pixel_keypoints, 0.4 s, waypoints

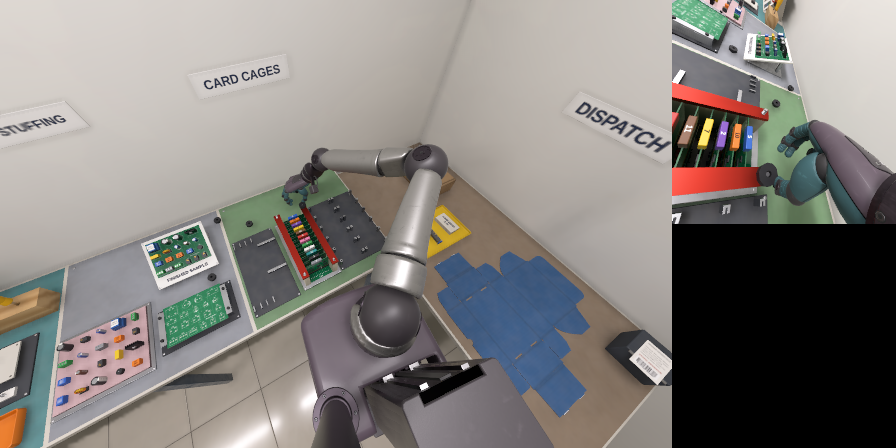R -160 -93 924, 0 55 84, -100 0 -1, 35, tips 10 24 123, 23 73 125, 6 73 125, -10 40 66, -21 39 60. Base. Camera 824, 0 -55 -84

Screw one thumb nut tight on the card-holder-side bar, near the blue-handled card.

R450444477464475479448475480t509495502i500500499m500500500r500500500l500500500 B500500500
